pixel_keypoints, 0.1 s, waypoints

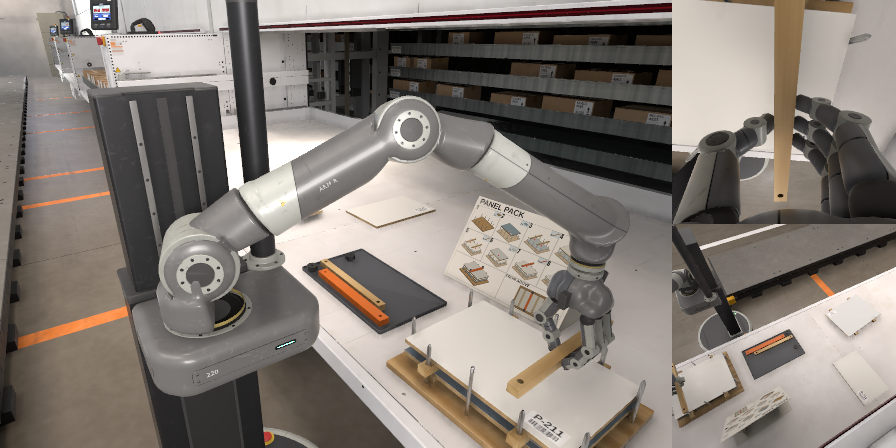R 469 253 904, 1 92 40, 58 32 -75, 20, tips 0 -23 175, 30 20 178, 0 21 178, -30 21 178. Base. Camera 1342, -1 -92 -39

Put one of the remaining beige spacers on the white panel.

R739607501721677494733688507t500520492i500488496m500490496r500488496 B518500500
